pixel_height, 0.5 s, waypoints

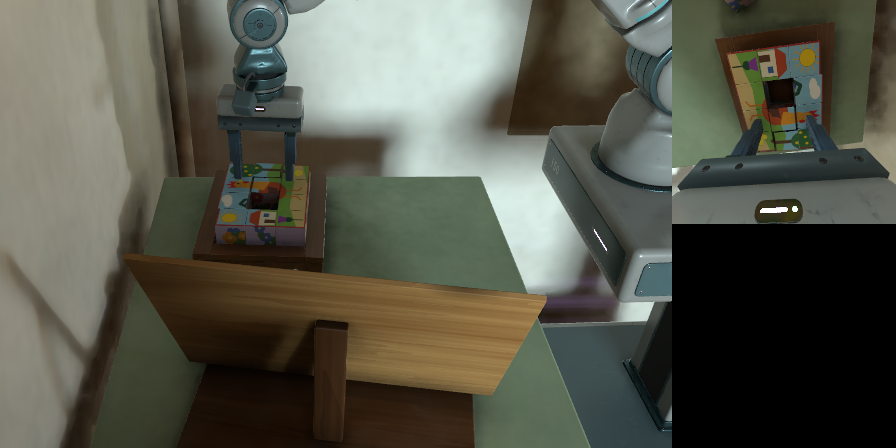R -88 526 860, 1 100 -1, -100 1 4, 62. Camera 612, 2 58 81, 100 -3 0

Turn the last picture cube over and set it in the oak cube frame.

R277206090455569519500
